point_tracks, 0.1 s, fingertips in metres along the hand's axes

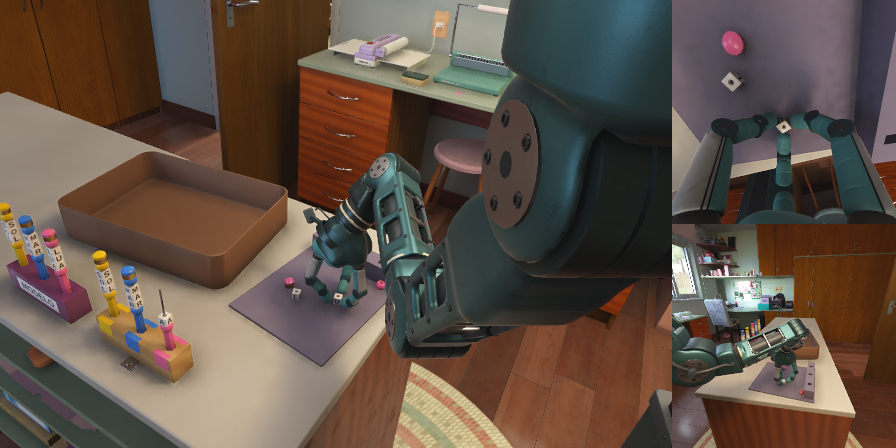R 5 125 868, -6 83 56, 98 -5 18, 20, tips 0 -19 152, 16 9 151, -15 9 151. Base. Camera 614, 6 -83 -56
0: (342.4, 238.8, 0.801)
1: (326.7, 294.3, 0.864)
2: (348.6, 292.6, 0.871)
3 thumb: (0.000, -0.019, 0.152)
4 index: (0.016, 0.009, 0.151)
5 middle: (-0.015, 0.009, 0.151)
base: (0.000, 0.000, 0.000)

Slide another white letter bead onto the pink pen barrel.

0: (342.2, 240.0, 0.801)
1: (325.4, 295.5, 0.864)
2: (349.7, 293.6, 0.872)
3 thumb: (0.000, -0.020, 0.153)
4 index: (0.017, 0.010, 0.152)
5 middle: (-0.018, 0.010, 0.152)
